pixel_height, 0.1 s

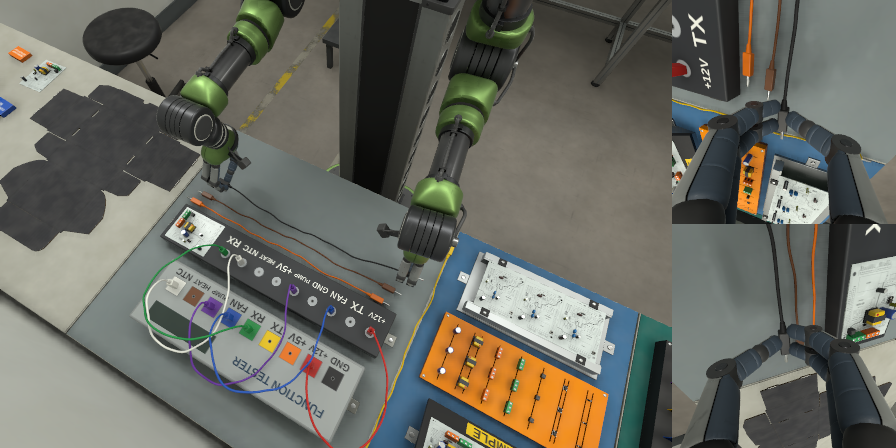R -278 733 456, -18 97 -18, -51 -24 -83, 5, tips 0 -10 143, 12 12 146, -12 12 146. L 149 735 227, -5 97 -23, 38 23 89, 5, tips 0 10 143, 12 -12 147, -12 -12 146. Base. Camera 796, -1 91 42, 100 1 0

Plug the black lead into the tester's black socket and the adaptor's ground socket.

R225175098483511496495t500531480i500472485m500473486 L407269092494490517495t500478488i500520490m500519491 B500500500
